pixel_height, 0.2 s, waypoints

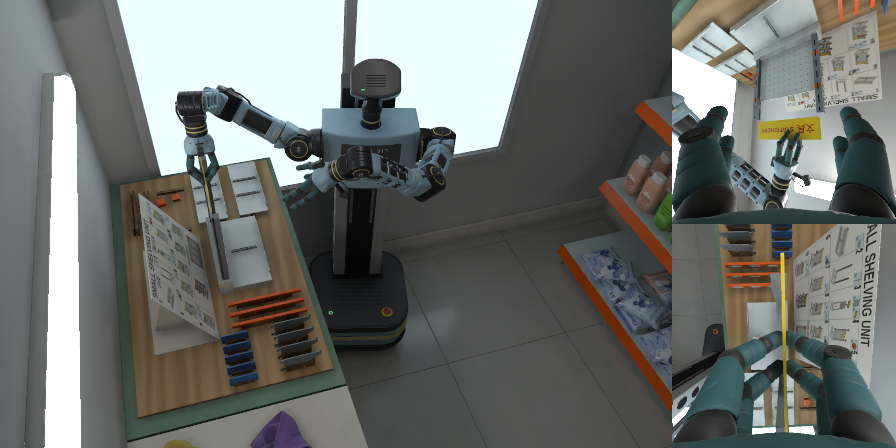R -351 1199 1299, 7 96 -29, -96 -1 -27, 0, tips 18 -6 130, 19 6 130, -19 7 130, -19 -6 130. L -84 1197 1264, -77 61 19, -25 -1 -97, 112, tips 19 66 131, 19 -66 131, -19 -66 131, -19 66 131. Base. Camera 1611, 2 73 68, 100 -2 0

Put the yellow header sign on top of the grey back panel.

R204178406500500501501t500525484i500462468m500463469r500538468 L297186414t500500500i500501500m500500500r500500500 B500500501
